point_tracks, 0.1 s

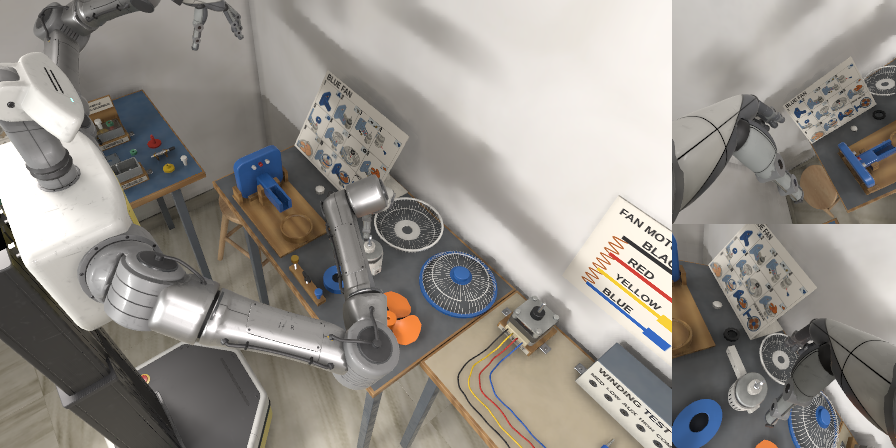R 95 -14 1229, -1 63 78, 39 -71 58, 104, tips 9 -10 133, 25 112 135, 6 113 135, -11 113 131. L -312 -484 1226, -1 64 77, -81 44 -38, 104, tips 9 10 133, 25 -112 135, 7 -113 135, -11 -113 131. Base. Camera 1959, 1 -63 -77
0: (374.4, 186.1, 1.136)
1: (362.7, 234.6, 1.193)
2: (378.9, 201.5, 1.265)
3: (0.009, -0.010, 0.133)
4: (0.025, 0.112, 0.135)
5: (0.006, 0.113, 0.135)
6: (-0.011, 0.113, 0.131)
10: (207.6, -7.4, 1.133)
11: (194.8, 46.0, 1.202)
12: (237.5, 32.2, 1.249)
13: (0.009, 0.010, 0.133)
14: (0.025, -0.112, 0.135)
15: (0.007, -0.113, 0.135)
16: (-0.011, -0.113, 0.131)
base: (0.000, 0.000, 0.000)

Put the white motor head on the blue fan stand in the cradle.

0: (374.3, 187.4, 1.140)
1: (362.4, 235.7, 1.197)
2: (378.6, 202.7, 1.270)
3: (0.009, -0.009, 0.134)
4: (0.025, 0.111, 0.135)
5: (0.007, 0.111, 0.135)
6: (-0.011, 0.111, 0.131)
10: (207.6, -7.4, 1.133)
11: (194.9, 46.0, 1.202)
12: (237.6, 32.2, 1.249)
